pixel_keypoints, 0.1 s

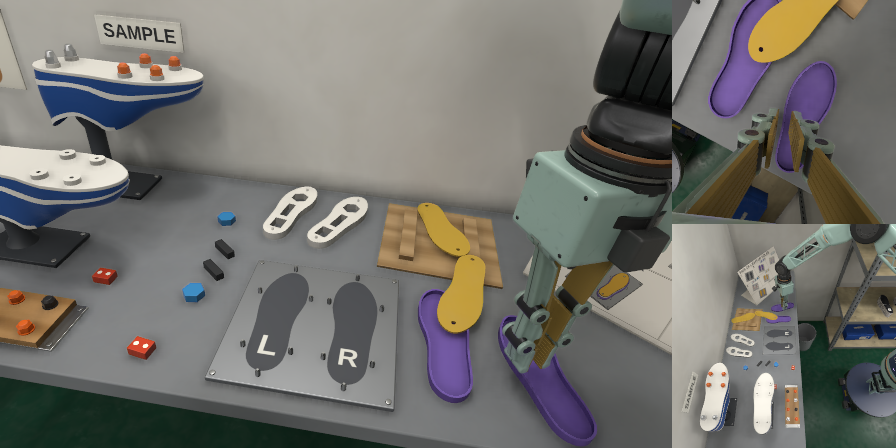R 232 147 519, -7 82 56, 96 -10 26, 17. Camera 453, 7 -82 -56

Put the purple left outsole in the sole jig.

R727581513
